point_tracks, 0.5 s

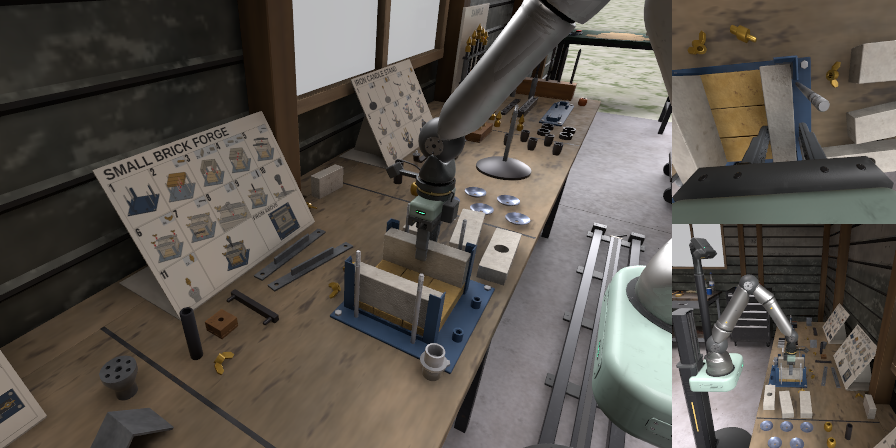R 180 48 834, 0 86 51, 55 -42 72, 42. Base. Camera 556, 0 -86 -52
0: (433.0, 192.8, 0.772)
1: (419.2, 254.4, 0.812)
2: (431.6, 240.0, 0.856)
base: (0.000, 0.000, 0.000)

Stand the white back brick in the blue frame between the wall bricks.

0: (436.3, 169.5, 0.747)
1: (421.9, 234.2, 0.786)
2: (434.6, 220.4, 0.830)
